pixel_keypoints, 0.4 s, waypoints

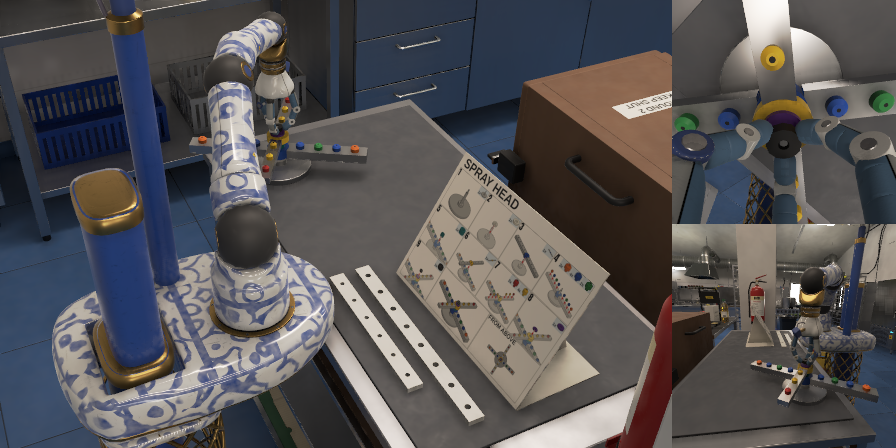R -142 -238 2069, 2 80 59, 73 40 -56, 20, tips 0 -18 146, 16 9 146, -15 10 146. Base. Camera 1206, 0 -79 -61

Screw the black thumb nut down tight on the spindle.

R438286500438349499442356501t500512494i483490490m513490492 B500500500
